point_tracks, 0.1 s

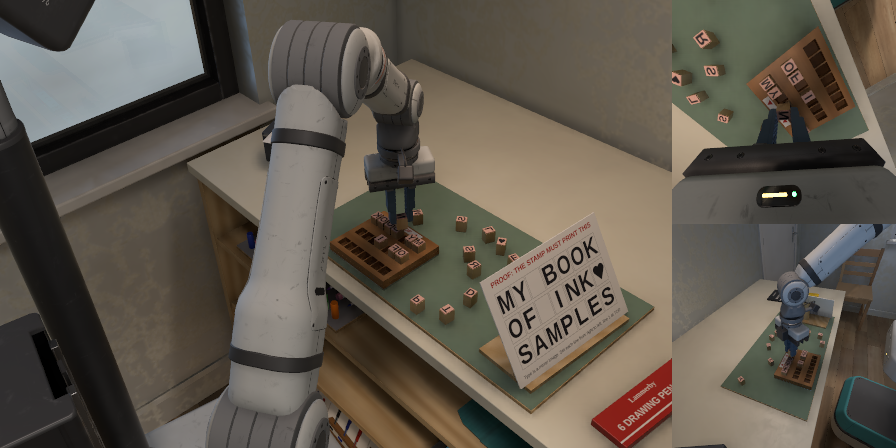R 113 -16 1290, 8 78 62, -99 15 -7, 18. Camera 876, -8 -78 -62
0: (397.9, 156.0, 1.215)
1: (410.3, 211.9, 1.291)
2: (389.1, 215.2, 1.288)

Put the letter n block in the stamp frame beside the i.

0: (376.2, 159.1, 1.216)
1: (384.0, 214.4, 1.294)
2: (374.4, 218.6, 1.287)
